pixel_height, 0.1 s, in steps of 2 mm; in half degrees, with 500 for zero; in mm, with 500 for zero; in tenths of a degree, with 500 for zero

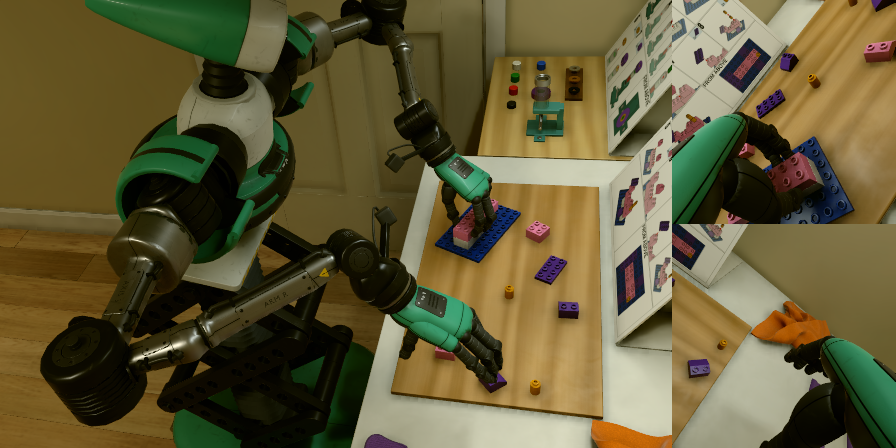R 43 800 653, 1 100 0, 97 -1 -24, 96, tips 15 -12 123, 21 106 124, 4 106 125, -13 107 122, -28 104 102. L 120 930 1064, 1 100 -3, -78 3 62, 25, tips 15 -26 124, 24 -67 125, 7 -67 124, -10 -43 56, -22 -41 51. Base. Camera 1743, -9 64 76, 99 14 0

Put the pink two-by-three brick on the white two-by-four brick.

R449356471500500500500t500500500 L466229400500500501485t504470489i498516495m499514495r500500500l500500500 B500500500
